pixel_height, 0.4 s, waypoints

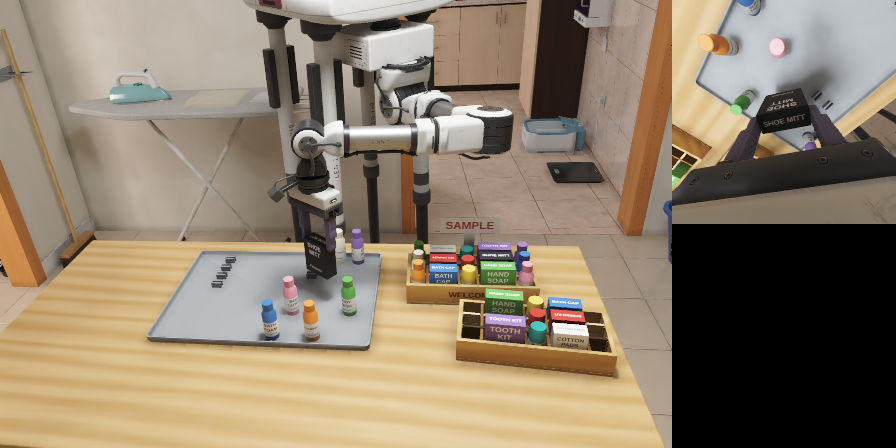R -82 607 1031, 0 100 -1, -70 1 72, 66. Base. Camera 759, -4 49 87, 100 7 0

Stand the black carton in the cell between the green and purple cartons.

R353228193501486500491 B500500500
